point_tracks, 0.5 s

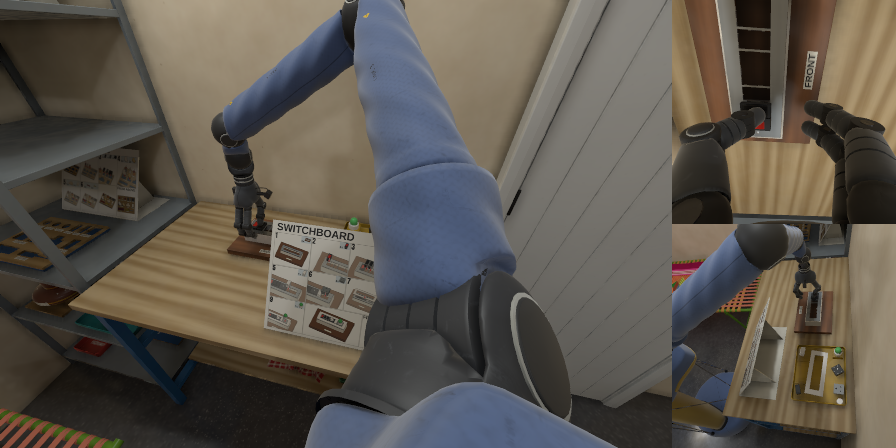R -290 10 918, 0 80 60, -24 58 -78, 50, tips 0 -37 176, 15 35 178, -15 36 178. Head -58 36. Camera 649, 0 -81 -59
0: (247.5, 196.8, 0.847)
1: (258.8, 220.2, 0.945)
2: (249.2, 231.5, 0.891)
3: (0.000, -0.037, 0.176)
4: (0.015, 0.035, 0.178)
5: (-0.015, 0.036, 0.178)
head: (-1.004, 0.625)

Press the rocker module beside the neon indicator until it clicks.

0: (248.8, 200.0, 0.855)
1: (259.7, 222.9, 0.955)
2: (250.1, 234.7, 0.898)
3: (0.000, -0.040, 0.178)
head: (-1.002, 0.625)
